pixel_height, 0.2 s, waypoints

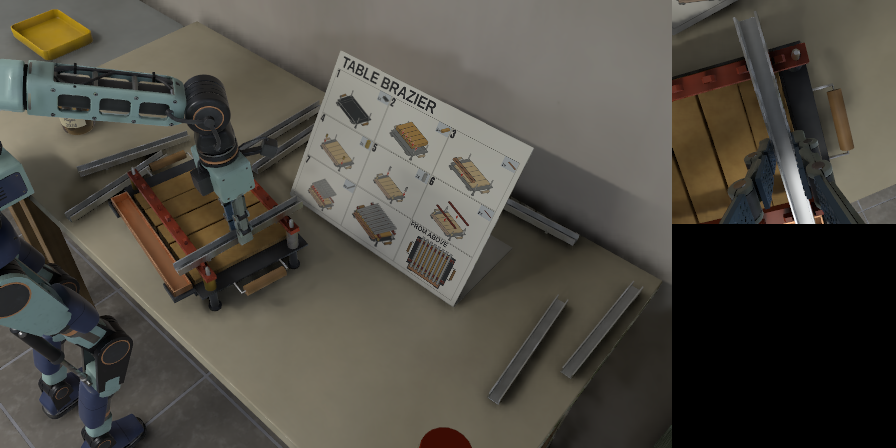R -168 835 784, 7 100 5, 58 0 -81, 21. Base. Camera 963, 0 72 69, 100 -1 0

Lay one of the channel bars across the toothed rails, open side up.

R238227129500500500515 B500500500
